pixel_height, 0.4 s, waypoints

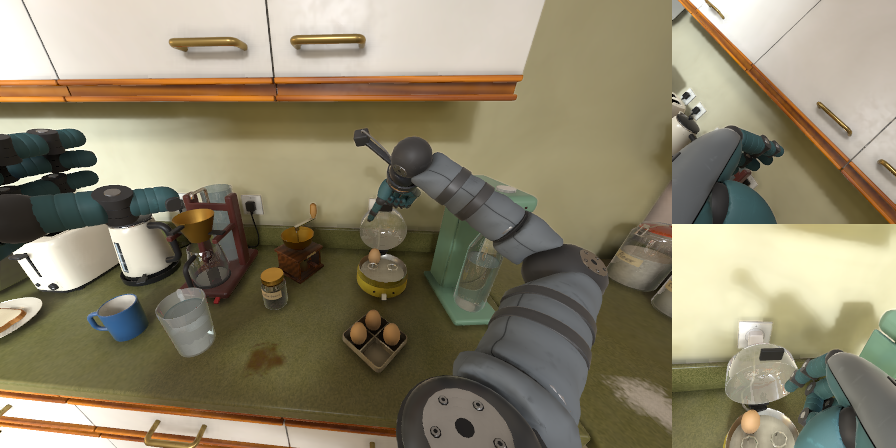R 113 225 531, -29 89 35, 58 -12 80, 54, tips 15 -1 124, 15 94 125, 6 44 74, -10 40 67, -21 39 60. L -159 39 158, 49 -4 87, 86 20 -48, 96, tips 15 12 123, 21 -106 124, 4 -106 125, -13 -107 122, -28 -104 102. Camera 547, 0 45 89, 100 0 0

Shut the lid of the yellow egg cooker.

R380202301500502494501t500500500i500500500m500500499r500500500l500500500 L106170509500500500500
